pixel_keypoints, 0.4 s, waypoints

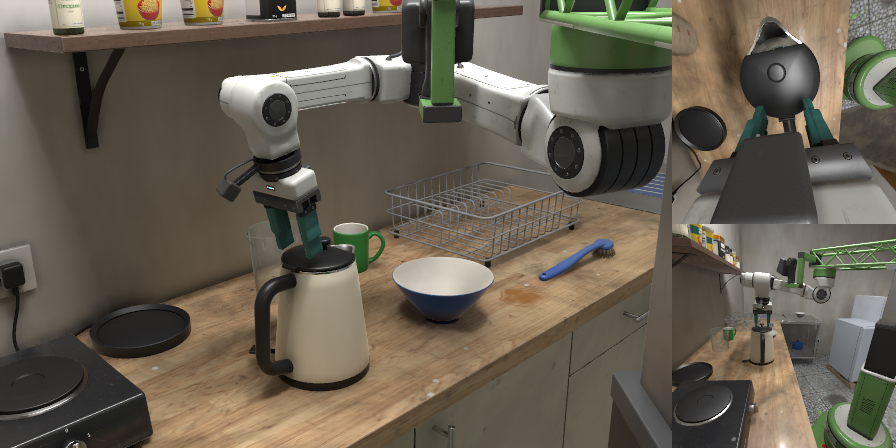R -57 29 1084, 19 87 46, 73 20 -66, 52. Camera 603, -3 -95 -32

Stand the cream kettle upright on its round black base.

R420465474421563474454581474
